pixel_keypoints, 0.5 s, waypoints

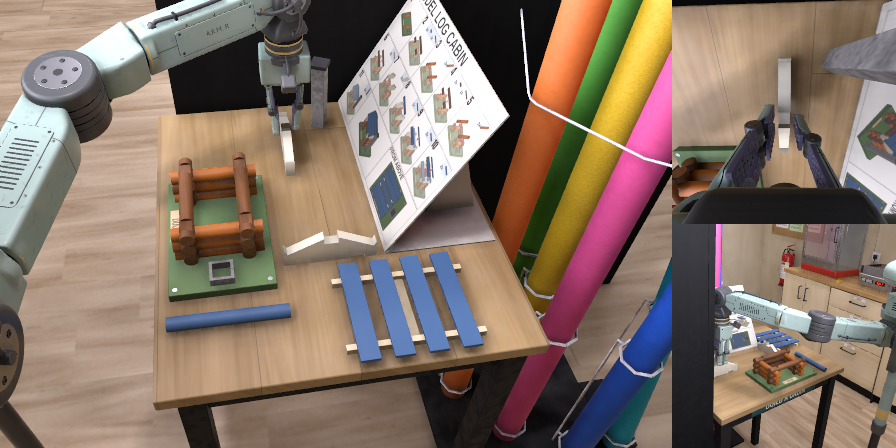R -93 -191 1144, -4 69 73, 99 -8 13, 24. Base. Camera 773, 3 -69 -73

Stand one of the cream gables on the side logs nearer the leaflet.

R449278517438361516461359516 B500500500
